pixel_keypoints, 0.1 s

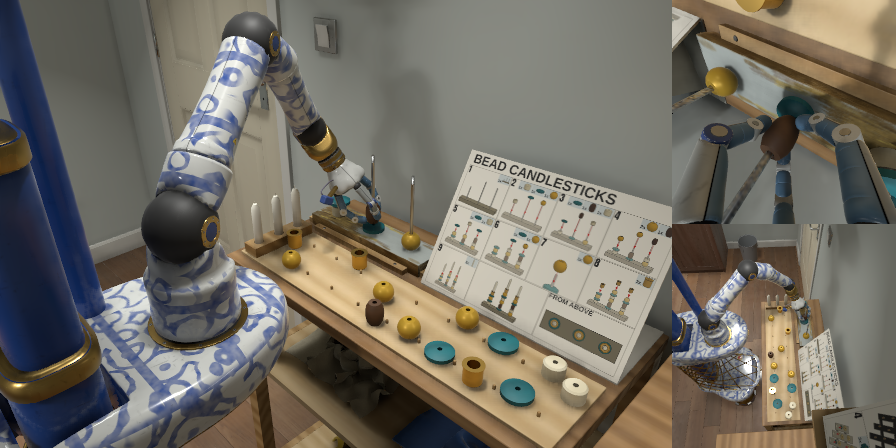R 84 -26 1330, 57 73 37, -38 -17 91, 33, tips 0 -25 147, 21 12 147, -22 12 147. Base. Camera 688, -4 -88 -47

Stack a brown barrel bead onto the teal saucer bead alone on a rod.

R506425500537484505530481495t500501500i499500499m502500499
